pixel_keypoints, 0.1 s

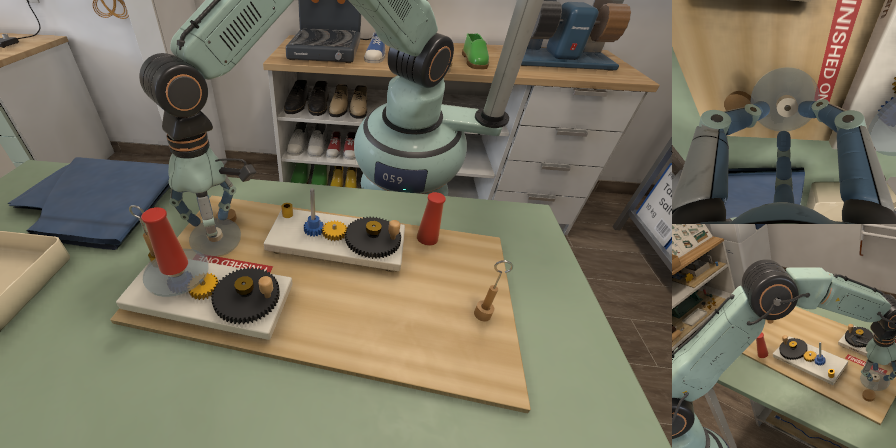R -236 -6 684, -2 76 64, -62 50 -61, 39, tips 0 -27 147, 24 14 147, -24 14 146. Base. Camera 1318, 1 -76 -65

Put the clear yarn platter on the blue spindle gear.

R359413497387482502359508497i501500500m499501500 B500500500
